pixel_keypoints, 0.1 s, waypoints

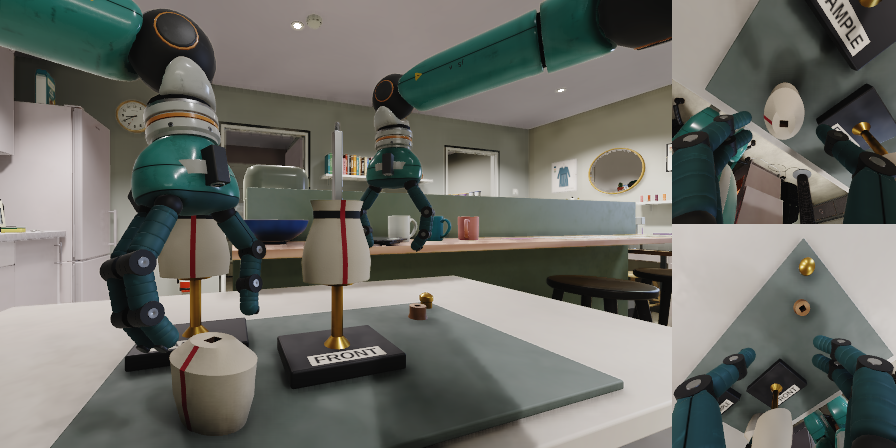R 93 26 486, -1 100 -1, 92 1 -40, 63, tips 0 -41 145, 12 40 147, -12 39 147. L -107 74 249, 18 98 -11, 50 0 87, 71, tips 0 45 145, 12 -43 147, -12 -43 147. Base. Head -19 0. Camera 169, 0 -100 0

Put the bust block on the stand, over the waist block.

R557413499530520501583523497t500500500i500500500m500500500 L357485493415668486324728500t500499500i500501500m500501500 B500500500 E500503
